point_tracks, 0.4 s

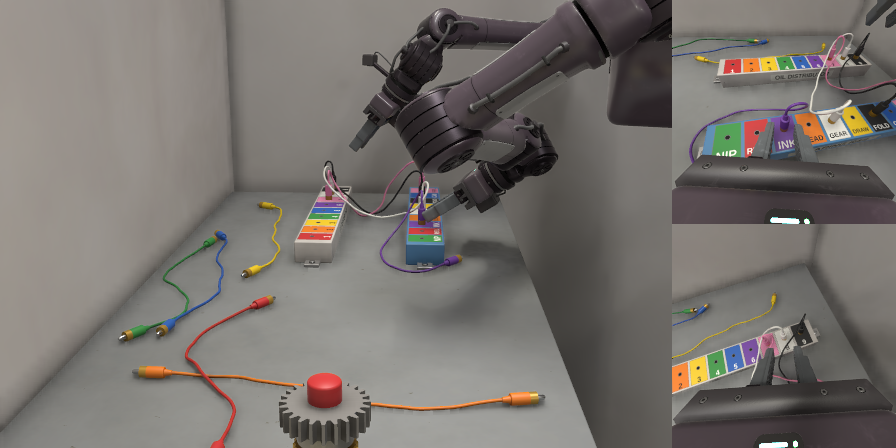R 47 -166 1591, -56 70 44, 36 -27 89, 27. L 174 -22 1404, -76 48 44, 36 -26 90, 27. Base. Camera 437, -1 -96 -28
0: (393.1, 96.4, 1.539)
1: (354.3, 143.8, 1.571)
2: (362.0, 139.8, 1.612)
10: (488.0, 177.2, 1.351)
11: (435.0, 207.8, 1.425)
12: (428.6, 214.4, 1.383)
base: (0.000, 0.000, 0.000)

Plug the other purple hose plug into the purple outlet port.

0: (393.4, 96.2, 1.538)
1: (354.6, 143.7, 1.570)
2: (362.3, 139.6, 1.612)
10: (505.5, 137.4, 1.303)
11: (454.2, 179.7, 1.372)
12: (451.3, 187.3, 1.329)
